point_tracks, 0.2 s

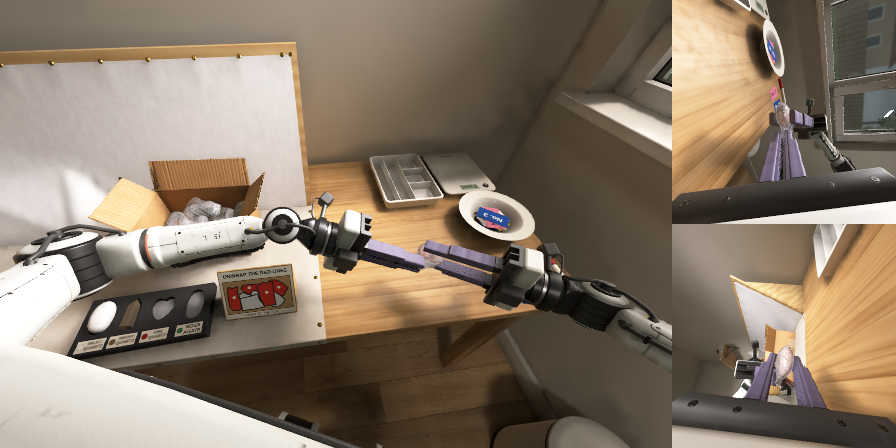R 187 60 499, -88 -27 39, 9 71 70, 31. L 152 75 478, 95 28 17, 31 -62 -73, 5. Base. Head 15 48. Camera 529, 0 -67 -74
0: (496.0, 274.0, 0.452)
1: (430.4, 244.6, 0.481)
2: (426.1, 260.5, 0.517)
10: (355.8, 245.9, 0.458)
11: (417.7, 258.9, 0.469)
12: (410.9, 265.3, 0.486)
base: (0.000, 0.000, 0.000)
head: (0.261, 0.837)

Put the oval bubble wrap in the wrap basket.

0: (496.8, 273.1, 0.450)
1: (430.8, 243.9, 0.479)
2: (426.6, 259.5, 0.514)
10: (354.5, 246.6, 0.461)
11: (415.5, 260.0, 0.473)
12: (410.0, 265.2, 0.488)
